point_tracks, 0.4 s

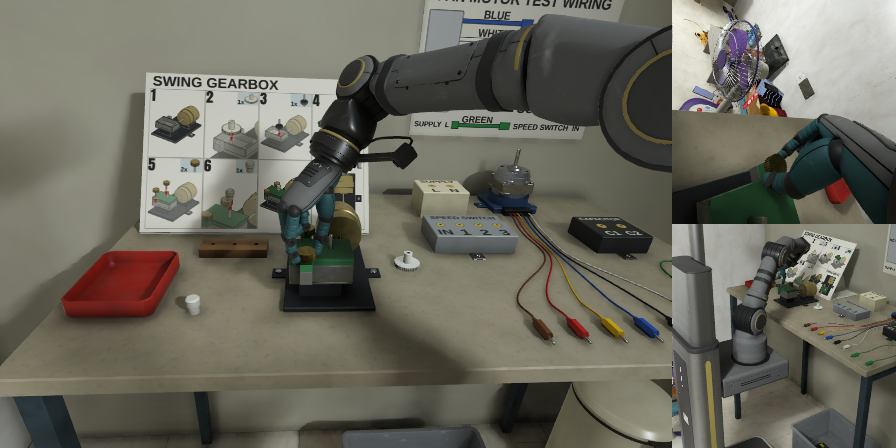R -38 35 488, -4 90 43, -75 26 -61, 10, tips 14 24 104, 12 55 106, 6 38 52. Base. Camera 1179, 4 -90 -42
0: (305.6, 158.1, 0.436)
1: (314.1, 246.7, 0.497)
2: (295.2, 253.9, 0.479)
3: (0.014, 0.024, 0.104)
4: (0.012, 0.055, 0.106)
5: (0.006, 0.038, 0.052)
base: (0.000, 0.000, 0.000)

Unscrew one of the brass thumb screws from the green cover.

0: (306.7, 157.6, 0.437)
1: (310.2, 247.1, 0.496)
2: (300.8, 253.3, 0.480)
3: (0.014, 0.038, 0.101)
4: (0.015, 0.039, 0.101)
